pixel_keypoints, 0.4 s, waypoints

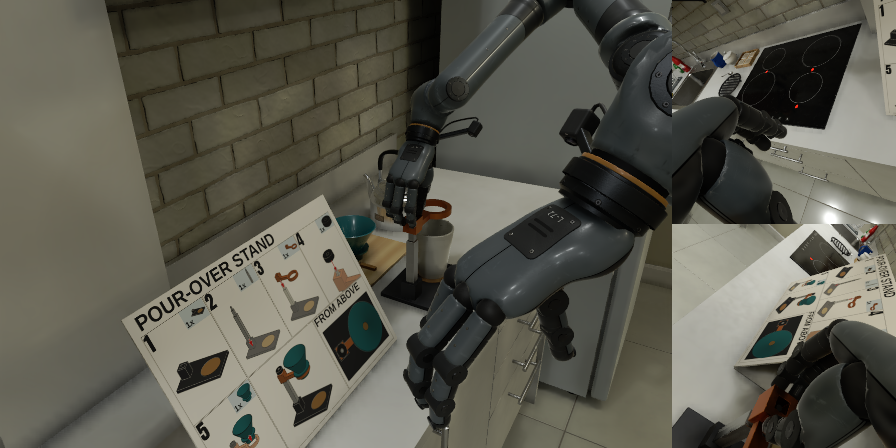R 147 -17 1016, 4 89 45, -56 39 -73, 22, tips 17 30 123, 25 68 125, 6 69 124, -14 62 121. L 120 105 407, 5 89 45, 97 -16 20, 96, tips 17 13 122, 29 -106 123, 6 -107 125, -18 -107 121. Base. Camera 1466, -5 -89 -45

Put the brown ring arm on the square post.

R578411509579495504573504514t506533485i498478493m500488496r500500500 L670495500 B500500500
